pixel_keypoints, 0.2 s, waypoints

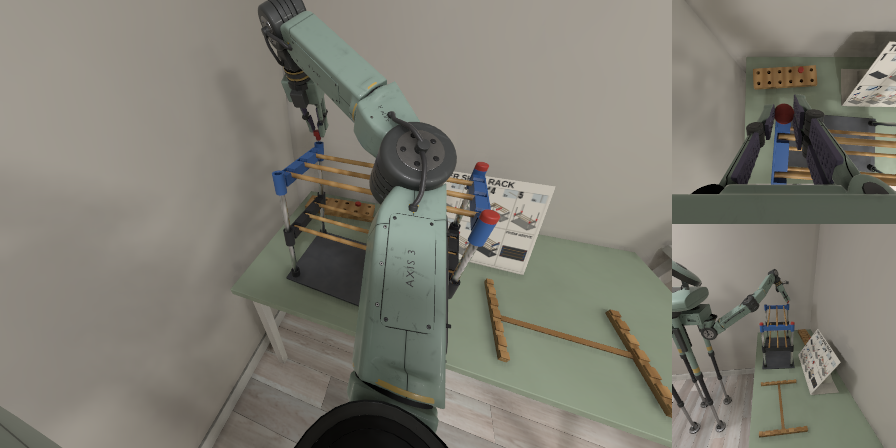R -53 -275 627, 16 37 91, 94 21 -26, 23. Base. Camera 624, 0 -77 -64

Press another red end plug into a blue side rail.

R469299513477357506484357516 B500500500
